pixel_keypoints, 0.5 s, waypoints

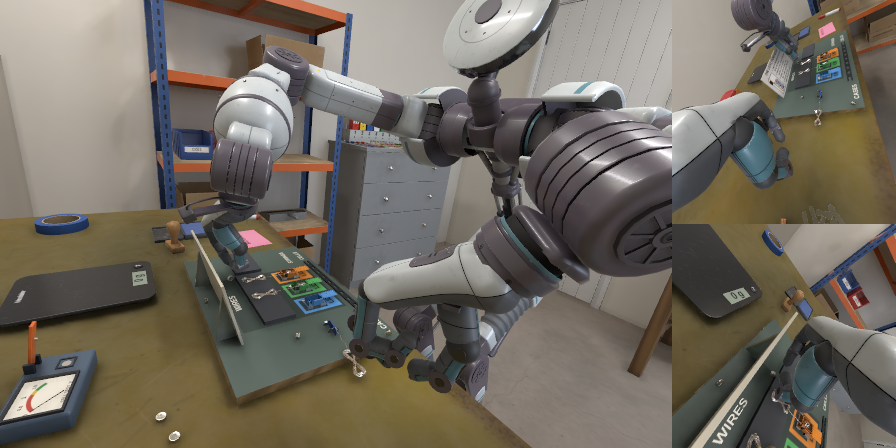R -212 86 675, 11 88 47, -66 -29 70, 3, tips 24 42 133, 27 75 136, 9 54 92. L 67 158 344, -9 95 31, 88 22 -42, 3, tips 24 -42 133, 27 -76 136, 9 -54 93. Base. Camera 357, 9 -95 -31

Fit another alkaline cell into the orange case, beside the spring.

R379501502398580500393572506t500500500i500500500m500500500 L581570498574730497550713502t500500500i499500500m500500500 B500500500
